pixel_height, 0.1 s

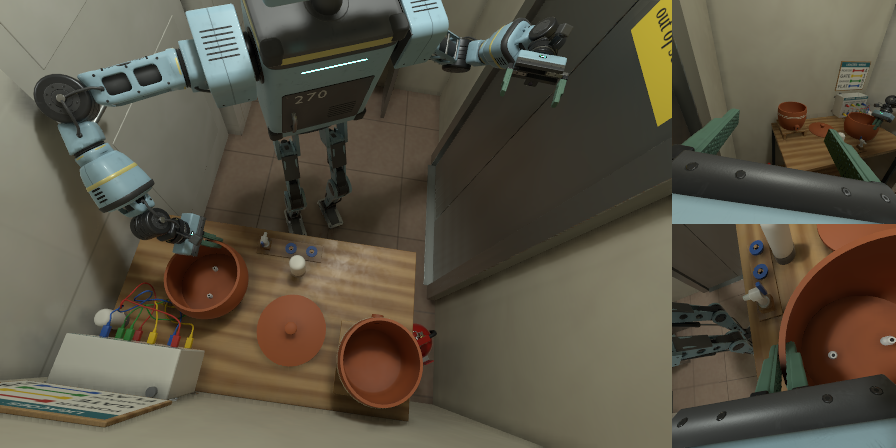R -284 981 320, 56 83 6, -13 16 -98, 8. L 525 618 602, -40 7 -91, -89 19 41, 110. Base. Camera 1103, 7 93 37, 100 -7 0

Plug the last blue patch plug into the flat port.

R215245122497500500492 L528095484500500500500 B500500500
